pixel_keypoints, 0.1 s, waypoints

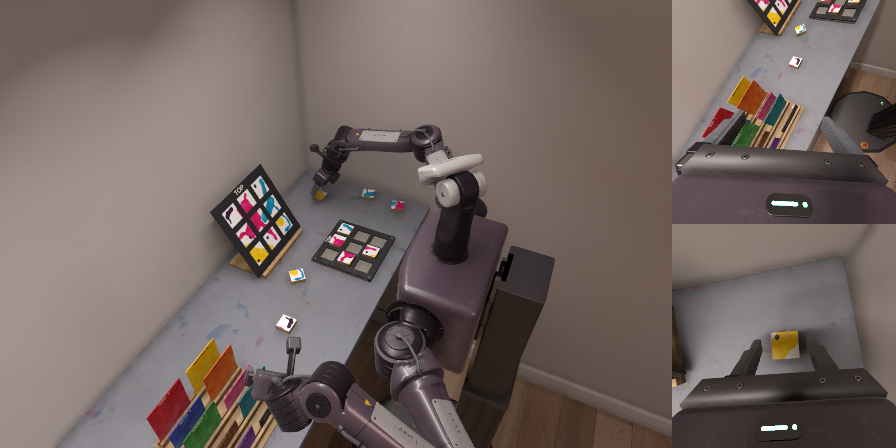R -63 -139 1803, -34 52 79, 54 -58 61, 64. L -117 315 976, -21 10 97, 95 23 18, 110. Base. Camera 1180, -3 -73 -68

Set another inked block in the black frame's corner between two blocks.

R494423510477460509488442509 B500500500
